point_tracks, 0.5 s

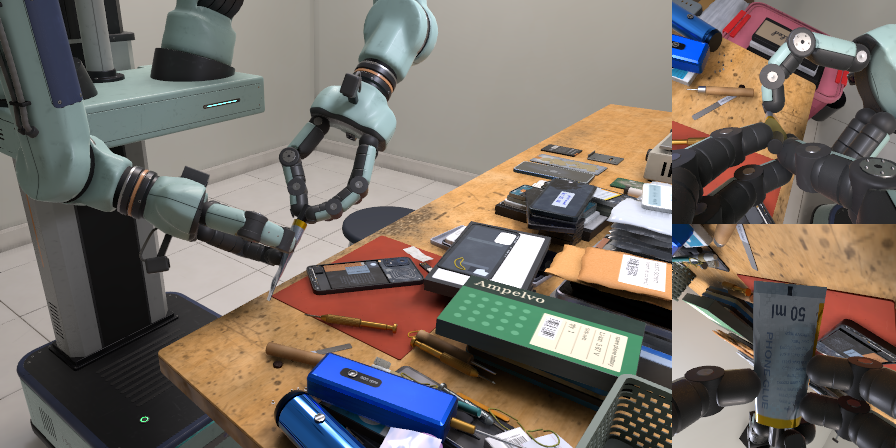R -57 29 690, 92 34 16, -21 10 97, 29, tips 0 -28 159, 15 25 160, -15 22 161. L -38 -24 707, -46 87 -20, -89 -43 18, 0, tips 0 6 175, 15 -18 178, -15 -4 175. Camera 399, 1 -91 -41
0: (195.7, 212.7, 0.670)
1: (291.5, 244.8, 0.666)
2: (286.4, 247.3, 0.714)
3: (0.000, -0.028, 0.159)
4: (0.015, 0.025, 0.160)
5: (-0.015, 0.022, 0.161)
10: (347.9, 126.0, 0.731)
11: (298.4, 200.9, 0.708)
12: (312.2, 207.5, 0.705)
13: (0.000, 0.006, 0.175)
14: (0.015, -0.018, 0.178)
15: (-0.015, -0.004, 0.175)

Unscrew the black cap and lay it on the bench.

0: (195.3, 212.4, 0.671)
1: (290.3, 244.6, 0.674)
2: (286.7, 246.5, 0.707)
3: (0.000, -0.017, 0.154)
4: (0.015, 0.017, 0.157)
5: (-0.015, 0.014, 0.156)
10: (344.5, 121.9, 0.724)
11: (297.6, 197.2, 0.692)
12: (306.0, 204.6, 0.708)
13: (0.000, -0.010, 0.167)
14: (0.015, 0.001, 0.170)
15: (-0.015, 0.004, 0.171)
